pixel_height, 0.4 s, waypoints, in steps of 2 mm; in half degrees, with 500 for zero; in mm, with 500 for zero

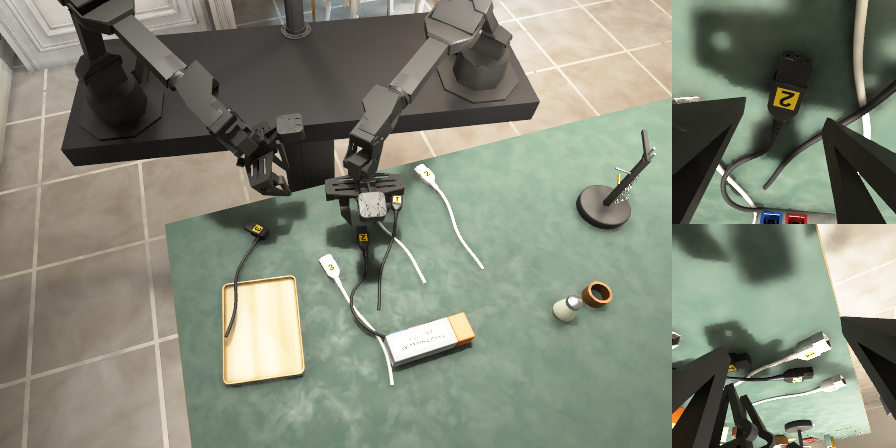R -106 735 561, 47 88 5, -12 0 99, 66. L 52 775 484, 1 97 -22, 100 1 10, 46. Camera 1644, 0 85 52, 100 1 0

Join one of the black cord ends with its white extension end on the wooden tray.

R286179454500499500500 L362239411500498499500
